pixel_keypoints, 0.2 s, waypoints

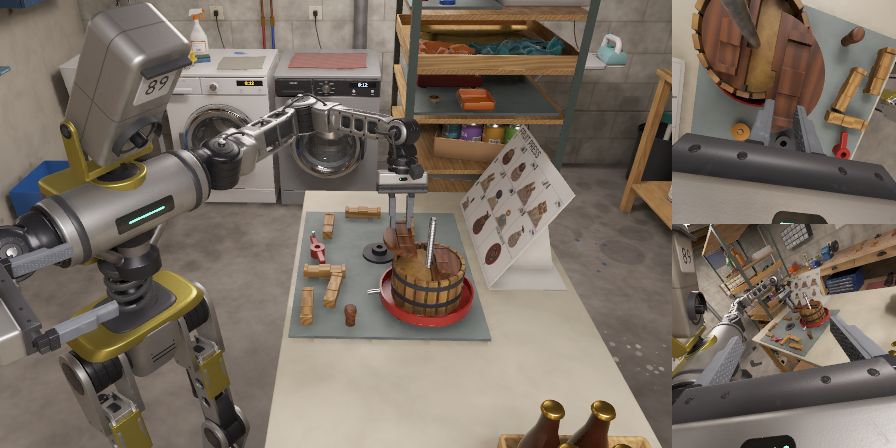R -319 72 688, 69 -32 64, 68 58 -45, 110. L 150 -3 1256, 1 97 26, -100 1 -2, 25. Base. Camera 836, 0 -85 -53

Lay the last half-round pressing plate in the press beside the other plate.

R147644500 L572433482565511483574511481 B500500500
